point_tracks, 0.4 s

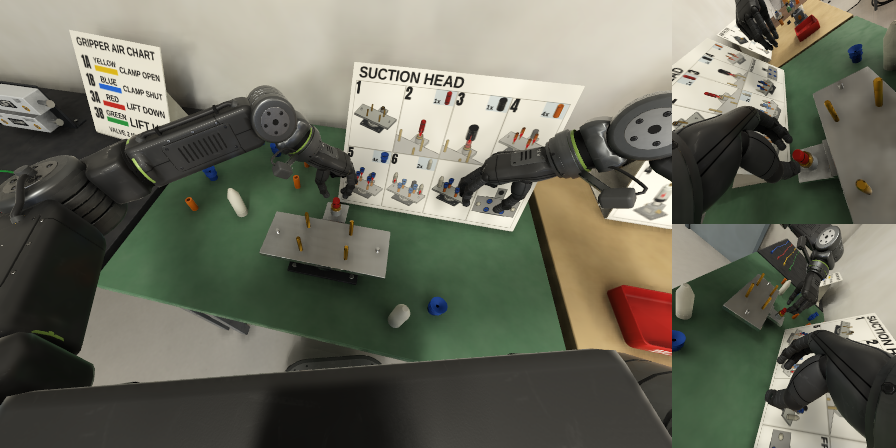R 259 -37 440, 0 54 84, -92 -33 22, 38, tips 13 14 104, 20 64 106, 5 65 105, -8 34 55, -18 33 50. L 0 -66 523, 1 59 81, -99 12 -7, 24, tips 12 -20 105, 20 -58 106, 6 -56 105, -8 -34 52, -18 -34 47. Base. Camera 506, 0 -55 -84
0: (525.5, 147.9, 0.339)
1: (499.3, 207.3, 0.434)
2: (465.1, 197.0, 0.446)
3: (0.013, 0.014, 0.104)
4: (0.020, 0.064, 0.106)
5: (0.005, 0.065, 0.105)
6: (-0.008, 0.034, 0.055)
7: (-0.018, 0.033, 0.050)
10: (334.5, 143.1, 0.426)
11: (324.6, 192.8, 0.521)
12: (345.6, 190.5, 0.524)
13: (0.012, -0.020, 0.105)
14: (0.020, -0.058, 0.106)
15: (0.006, -0.056, 0.105)
16: (-0.008, -0.034, 0.052)
17: (-0.018, -0.034, 0.047)
base: (0.000, 0.000, 0.000)

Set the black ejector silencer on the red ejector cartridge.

0: (525.4, 148.0, 0.339)
1: (499.4, 207.5, 0.434)
2: (465.0, 197.1, 0.446)
6: (-0.009, 0.033, 0.056)
7: (-0.018, 0.033, 0.049)
10: (334.2, 116.5, 0.384)
11: (319.4, 176.3, 0.478)
12: (350.5, 173.0, 0.483)
13: (0.013, -0.012, 0.105)
14: (0.020, -0.066, 0.106)
15: (0.006, -0.066, 0.105)
16: (-0.008, -0.034, 0.055)
17: (-0.018, -0.034, 0.048)
